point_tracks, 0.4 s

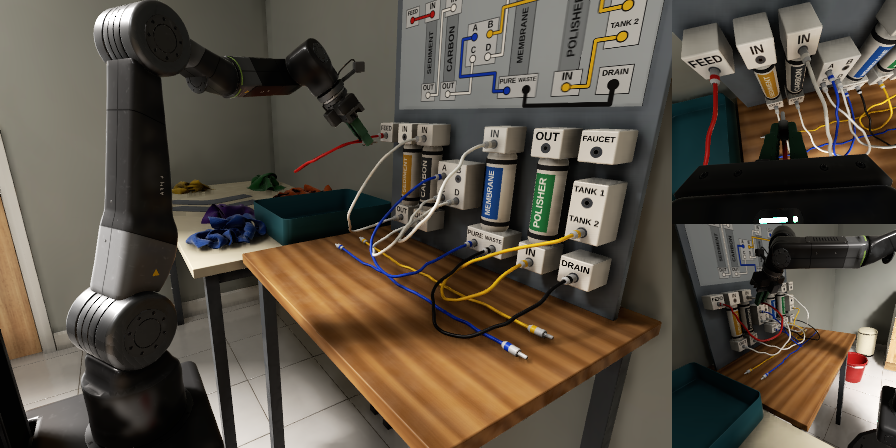R 73 -208 936, 60 68 43, 35 26 -90, 12. Base. Camera 1171, -1 -96 -29
0: (335.8, 98.9, 0.884)
1: (362.1, 138.3, 0.950)
2: (367.4, 139.2, 0.922)
base: (0.000, 0.000, 0.000)

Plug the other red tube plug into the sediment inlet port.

0: (360.0, 96.7, 0.913)
1: (382.2, 134.7, 0.983)
2: (386.9, 135.1, 0.966)
